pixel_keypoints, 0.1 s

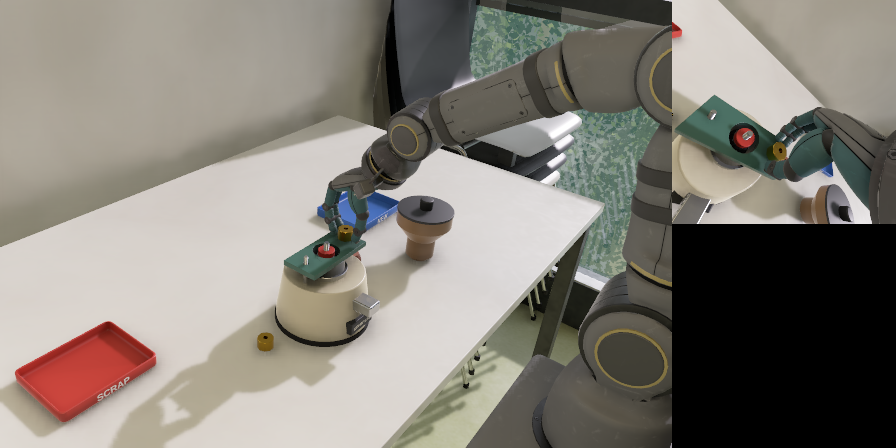R 15 8 907, -6 87 50, -63 -41 65, 30, tips 12 18 104, 20 61 106, 5 61 106. Base. Camera 1334, 6 -86 -50

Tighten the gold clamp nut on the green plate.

R514393501522513507496498495t500500500i500500500m500500500 B500500500
